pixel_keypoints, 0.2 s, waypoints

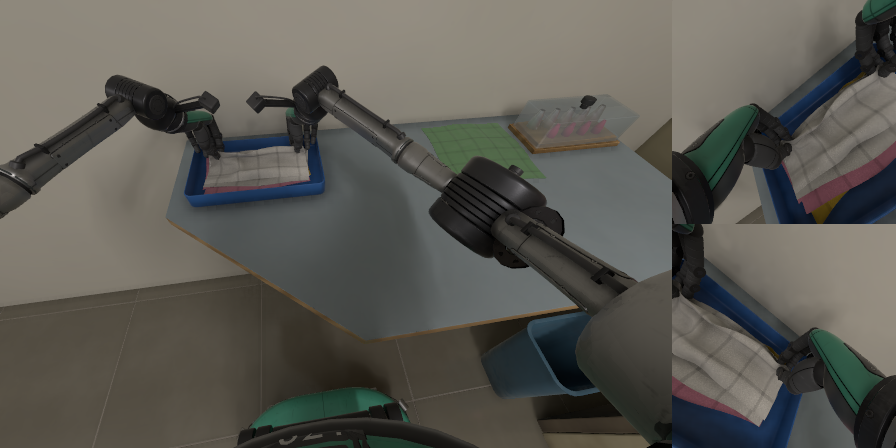R -97 -190 673, -9 61 79, -29 -77 57, 0, tips 15 44 122, 21 55 125, 4 54 124, -13 50 122, -27 52 109. L -285 -167 645, 8 60 80, 0 80 -60, 0, tips 15 -44 122, 21 -57 126, 4 -54 125, -12 -50 121, -28 -52 109. Base. Head -9 46. Camera 471, 2 -60 -80

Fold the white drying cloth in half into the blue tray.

R459316520461388516459381516t503517492i499486494m500496498r500500500l500500500 L358323518381397515383389515t502482492i499514495m501505498r500499500l500499500 B500499500 E499500
